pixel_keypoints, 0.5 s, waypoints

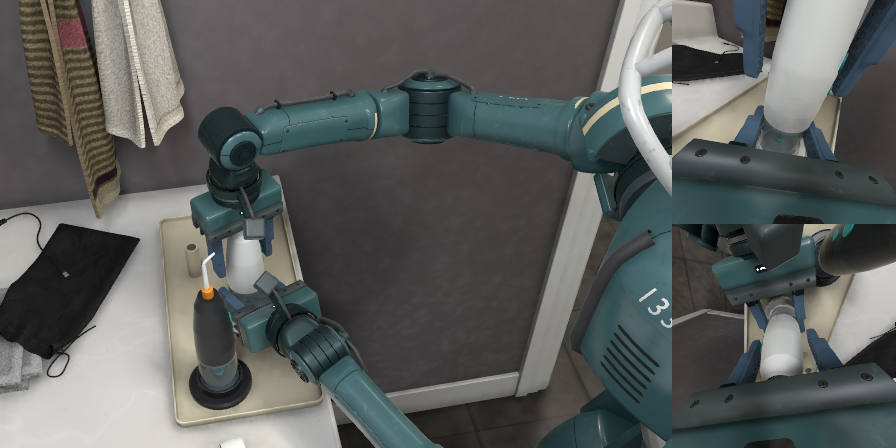R -128 45 1199, 0 71 71, -83 39 -39, 62. L -131 91 1253, -54 -35 77, 83 -38 40, 51. Base. Camera 1012, 1 -70 -71

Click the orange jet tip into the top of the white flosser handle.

R397354446415430461378484444 L449648501428579500388607502 B500500500
